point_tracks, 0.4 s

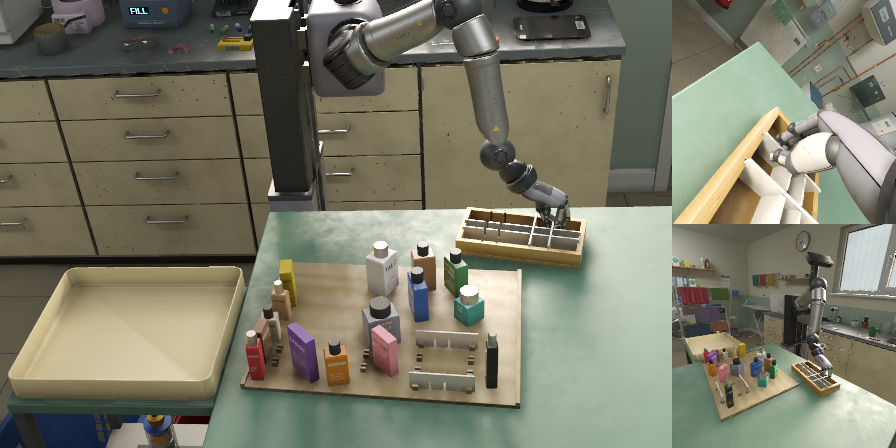R 443 3 1803, 18 82 54, 93 4 -36, 0, tips 13 35 104, 20 45 105, 7 45 105, -8 36 47. Base. Camera 1102, -8 -82 -57
0: (548.9, 174.4, 1.738)
1: (546.7, 224.3, 1.806)
2: (556.7, 224.7, 1.799)
3: (0.013, 0.035, 0.104)
4: (0.020, 0.045, 0.105)
5: (0.007, 0.045, 0.105)
6: (-0.008, 0.036, 0.047)
base: (0.000, 0.000, 0.000)

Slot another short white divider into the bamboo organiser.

0: (549.1, 174.8, 1.739)
1: (545.8, 224.5, 1.808)
2: (557.8, 225.0, 1.799)
3: (0.013, 0.031, 0.104)
4: (0.020, 0.049, 0.105)
5: (0.006, 0.049, 0.105)
